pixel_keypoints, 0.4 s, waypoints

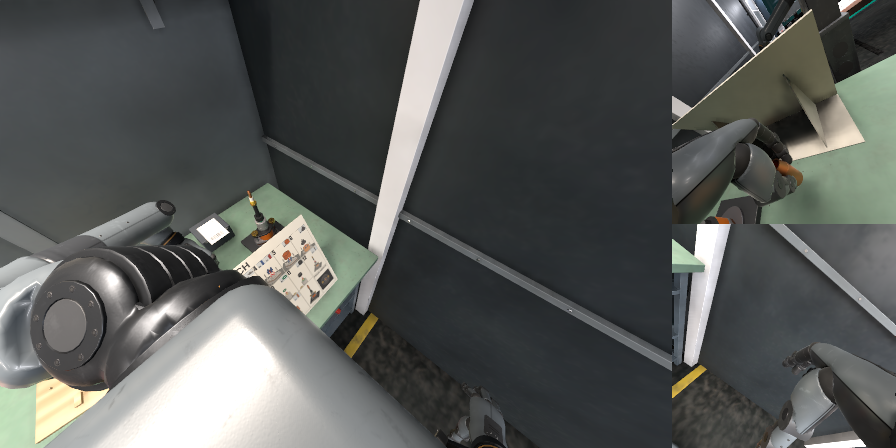R 305 459 544, -1 62 79, 64 -60 47, 96, tips 17 -13 122, 29 106 123, 6 107 125, -18 107 121. L -398 163 703, 2 62 78, -95 -23 21, 15, tips 17 -32 123, 25 -64 124, 6 -63 124, -13 -42 57. Base. Head 40 52. Camera 1594, 0 -62 -78

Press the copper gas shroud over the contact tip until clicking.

R650785500614818500632746500t500500500i500500500m500500500r500500500 L346471405367513416373514419t501489497i499506498m500505498r500501500 B500500500
